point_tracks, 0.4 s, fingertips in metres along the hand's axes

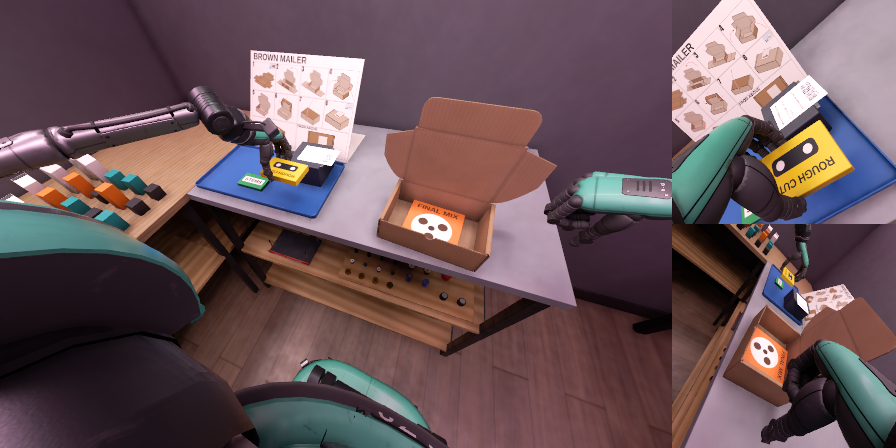R 380 9 396, -4 45 89, -84 -50 22, 16, tips 12 2 126, 20 32 79, 6 34 78, -9 31 73, -19 32 68. L -151 -151 597, 6 61 79, -39 74 -55, 63, tips 14 -6 125, 21 -84 125, 4 -85 125, -12 -85 121, -27 -81 109. Base. Head 26 45. Camera 1282, -6 -62 -78
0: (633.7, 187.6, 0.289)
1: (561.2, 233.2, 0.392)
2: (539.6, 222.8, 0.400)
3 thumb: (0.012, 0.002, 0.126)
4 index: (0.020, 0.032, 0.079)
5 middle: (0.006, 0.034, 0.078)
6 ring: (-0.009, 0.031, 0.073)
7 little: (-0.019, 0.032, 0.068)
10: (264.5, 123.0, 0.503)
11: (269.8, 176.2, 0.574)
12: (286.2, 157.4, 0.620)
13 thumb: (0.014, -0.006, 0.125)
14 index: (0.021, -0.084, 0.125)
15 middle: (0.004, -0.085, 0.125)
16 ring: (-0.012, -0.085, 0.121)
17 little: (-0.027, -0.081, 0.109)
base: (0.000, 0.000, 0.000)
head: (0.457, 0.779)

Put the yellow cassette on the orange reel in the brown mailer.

0: (634.0, 187.7, 0.289)
1: (561.2, 233.2, 0.392)
2: (539.9, 222.9, 0.400)
5 middle: (0.006, 0.033, 0.079)
6 ring: (-0.009, 0.031, 0.074)
7 little: (-0.018, 0.032, 0.069)
10: (304.1, 130.0, 0.474)
11: (305.7, 183.1, 0.550)
12: (318.0, 166.4, 0.587)
13 thumb: (0.015, -0.037, 0.121)
14 index: (0.020, -0.068, 0.123)
15 middle: (0.004, -0.076, 0.124)
16 ring: (-0.013, -0.081, 0.121)
